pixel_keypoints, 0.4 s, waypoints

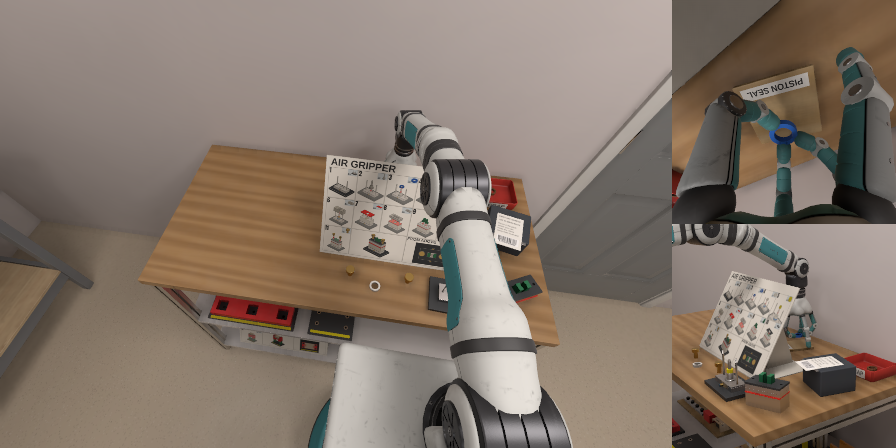R 207 -144 1110, 0 54 84, 11 -83 54, 26, tips 0 -21 131, 90 -29 145, 12 17 132, -12 16 132, -89 -29 145. Base. Camera 867, 0 -57 -82

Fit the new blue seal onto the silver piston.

R572383463566429468566419462t500504498i500500500m498496498r503496498l500500500 B500500500
